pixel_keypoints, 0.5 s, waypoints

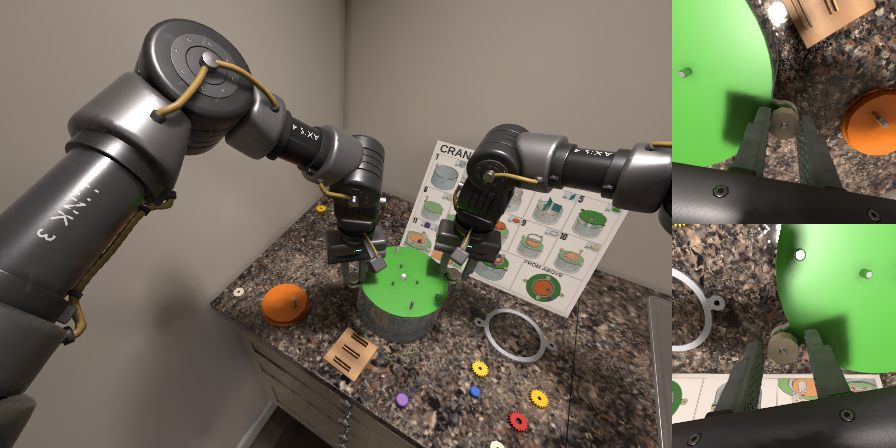R 253 102 684, 0 72 69, -95 -22 23, 36. L 38 109 678, 1 72 69, -99 11 -10, 23. Base. Camera 673, 0 -72 -69

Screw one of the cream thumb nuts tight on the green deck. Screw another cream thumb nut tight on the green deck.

R632511499630575499603565499 L519516500504577499530572501 B500500500
